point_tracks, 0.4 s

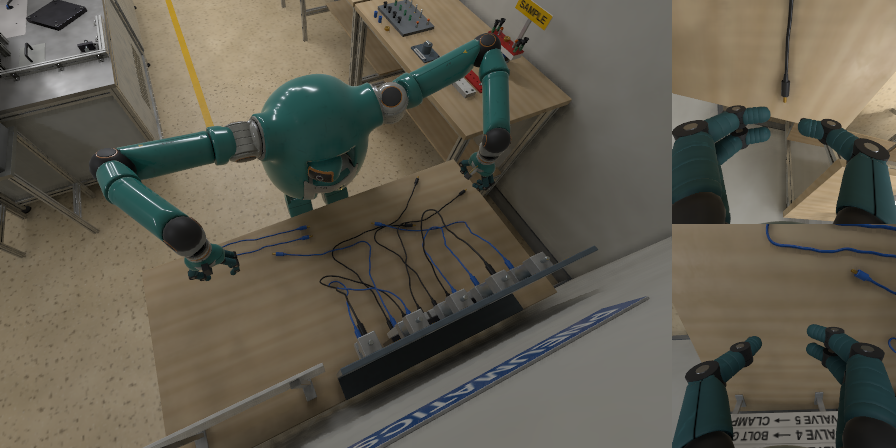R -318 132 826, -2 48 88, 92 -34 21, 50, tips 0 -34 146, 12 33 147, -12 33 147. L 492 -158 1099, 10 36 93, -62 -71 35, 27, tips 0 23 130, 12 -21 131, -12 -21 131. Base. Camera 974, 2 -47 -88
0: (202.4, 254.5, 0.721)
1: (205.6, 276.2, 0.819)
2: (231.0, 266.7, 0.833)
3: (0.000, -0.034, 0.146)
4: (0.012, 0.033, 0.147)
5: (-0.012, 0.033, 0.147)
10: (482.0, 161.4, 0.988)
11: (465.7, 175.4, 1.107)
12: (475.6, 183.9, 1.091)
13: (0.000, 0.023, 0.130)
14: (0.012, -0.021, 0.131)
15: (-0.012, -0.021, 0.131)
base: (0.000, 0.000, 0.000)

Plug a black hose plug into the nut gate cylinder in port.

0: (201.9, 254.9, 0.721)
1: (205.1, 276.6, 0.819)
2: (230.8, 267.0, 0.834)
10: (479.9, 163.4, 0.997)
11: (464.0, 177.1, 1.116)
12: (473.8, 185.6, 1.100)
base: (0.000, 0.000, 0.001)
